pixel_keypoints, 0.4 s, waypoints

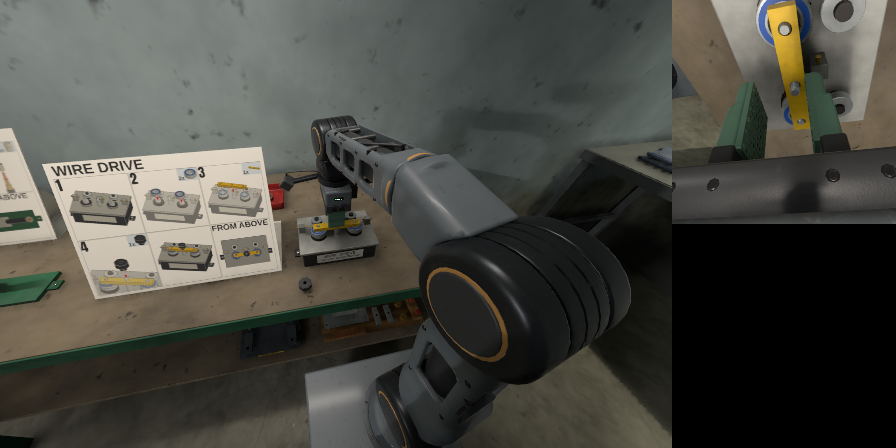R -4 -19 535, -1 73 69, -19 -68 71, 32. Base. Camera 483, 0 -73 -69

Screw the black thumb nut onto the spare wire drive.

R466458368 B500500500
